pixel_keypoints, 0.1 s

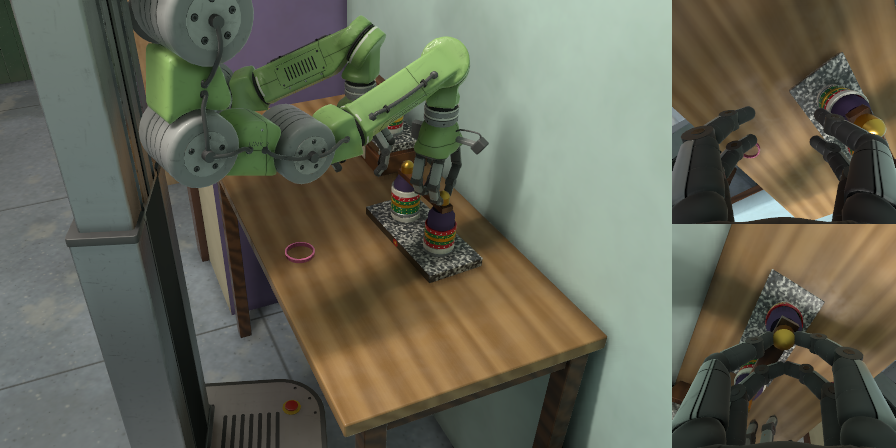R 185 -59 1242, 1 82 57, -56 48 -67, 17, tips 19 -16 145, 18 17 145, -18 4 141, -18 -5 141. L 48 -123 1348, 1 82 58, 97 12 -20, 65, tips 18 41 146, 18 -40 146, -18 -41 147, -18 40 147. Base. Camera 1617, -2 -82 -58

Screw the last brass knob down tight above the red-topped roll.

R605363504604446497595451510t500531482i500457472m500471479r500529480 L523328500544411499500405500t500500500i500499500m500501500r500500500
